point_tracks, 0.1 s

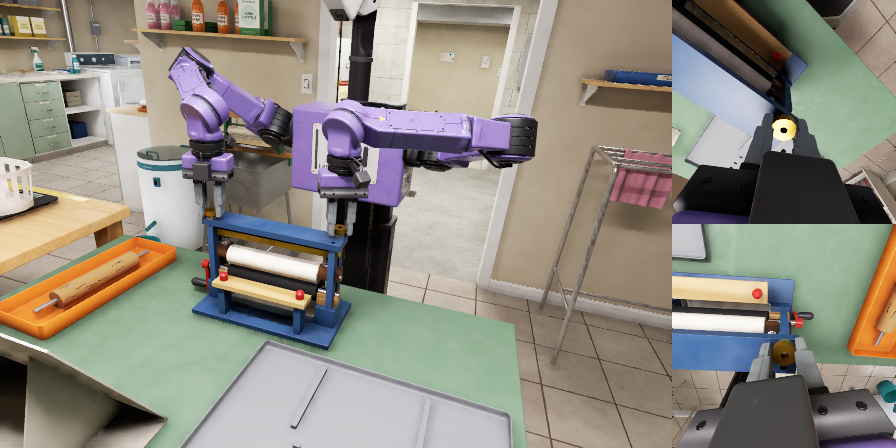R -272 -32 897, -6 92 40, -99 -9 5, 28. L 8 8 850, -6 92 40, 99 -1 17, 27. Base. Camera 586, 6 -91 -40
0: (206.8, 154.4, 0.849)
1: (221.1, 209.3, 0.896)
2: (199.5, 207.5, 0.898)
10: (342.8, 170.8, 0.802)
11: (350.0, 226.8, 0.854)
12: (327.7, 227.1, 0.846)
base: (0.000, 0.000, 0.000)

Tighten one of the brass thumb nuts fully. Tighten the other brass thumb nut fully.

0: (207.0, 154.3, 0.850)
1: (216.4, 210.6, 0.888)
2: (204.6, 206.0, 0.908)
10: (342.5, 171.1, 0.804)
11: (347.3, 229.0, 0.846)
12: (329.8, 225.2, 0.858)
